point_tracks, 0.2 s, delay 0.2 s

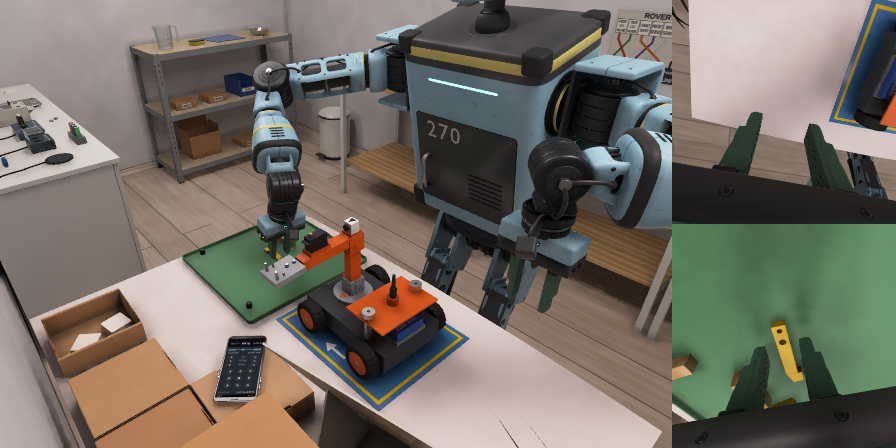R -145 69 1210, -12 74 66, -81 31 -49, 30. L 295 109 721, 2 86 51, -63 -38 67, 42. Base. Camera 1517, -2 -86 -51
0: (280.8, 214.9, 1.131)
1: (287.1, 246.6, 1.223)
2: (270.1, 253.2, 1.198)
10: (543.9, 227.0, 0.660)
11: (509.9, 284.4, 0.742)
12: (546.8, 304.2, 0.700)
base: (0.000, 0.000, 0.000)

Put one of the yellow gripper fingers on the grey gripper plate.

0: (280.6, 220.4, 1.143)
1: (286.8, 251.4, 1.235)
2: (269.9, 258.1, 1.210)
10: (543.8, 226.9, 0.660)
11: (509.8, 284.4, 0.742)
12: (546.7, 304.1, 0.700)
